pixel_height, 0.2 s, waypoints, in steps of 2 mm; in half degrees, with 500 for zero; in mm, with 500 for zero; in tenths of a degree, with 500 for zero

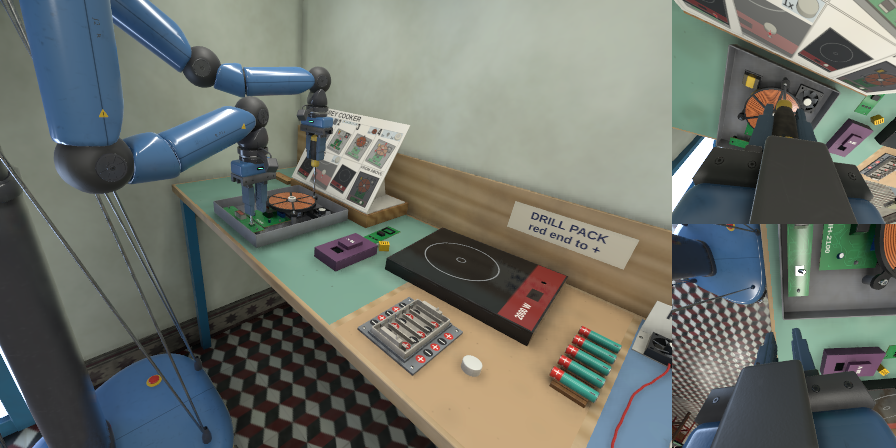R -179 324 746, 0 100 0, 65 0 76, 24. L -49 254 1046, 0 100 -1, 80 0 -61, 30. Base. Camera 1295, 3 43 90, 100 -7 0

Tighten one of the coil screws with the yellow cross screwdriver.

R255207486500500501500 L314154521500444500470 B500500500
